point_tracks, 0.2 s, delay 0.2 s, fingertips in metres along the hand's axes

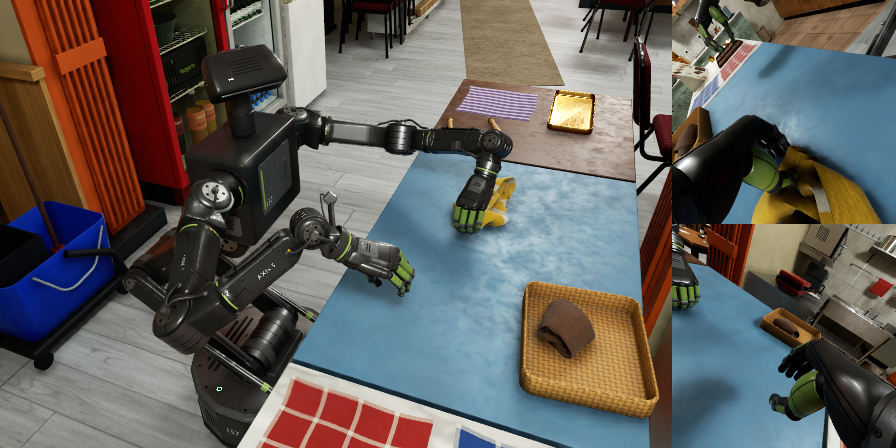R 109 115 1110, 29 67 69, 95 -12 -28, 34, tips 15 22 124, 21 71 125, 4 71 125, -12 72 121, -27 74 109. L 343 0 1452, 4 80 59, 59 -50 63, 26, tips 14 -26 125, 21 -68 125, 4 -65 125, -13 -66 122, -28 -67 109. Base. Camera 1661, -3 -82 -58
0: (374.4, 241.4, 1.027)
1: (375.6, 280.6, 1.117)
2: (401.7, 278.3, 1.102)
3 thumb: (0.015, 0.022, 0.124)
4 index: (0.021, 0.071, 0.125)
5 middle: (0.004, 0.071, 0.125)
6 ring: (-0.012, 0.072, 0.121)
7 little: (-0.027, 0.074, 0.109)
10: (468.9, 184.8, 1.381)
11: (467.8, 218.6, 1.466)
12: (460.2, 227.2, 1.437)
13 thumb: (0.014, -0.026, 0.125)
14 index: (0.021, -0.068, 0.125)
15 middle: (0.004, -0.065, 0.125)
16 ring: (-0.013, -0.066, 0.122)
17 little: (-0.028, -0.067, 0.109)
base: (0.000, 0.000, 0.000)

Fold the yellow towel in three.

0: (374.6, 241.5, 1.027)
1: (375.7, 280.7, 1.117)
2: (401.8, 278.4, 1.102)
4 index: (0.021, 0.072, 0.125)
5 middle: (0.004, 0.072, 0.125)
7 little: (-0.028, 0.074, 0.109)
10: (469.4, 185.7, 1.386)
11: (467.0, 220.7, 1.468)
12: (461.8, 226.4, 1.448)
13 thumb: (0.015, -0.033, 0.125)
14 index: (0.021, -0.060, 0.125)
15 middle: (0.004, -0.057, 0.125)
16 ring: (-0.013, -0.057, 0.122)
17 little: (-0.027, -0.059, 0.109)
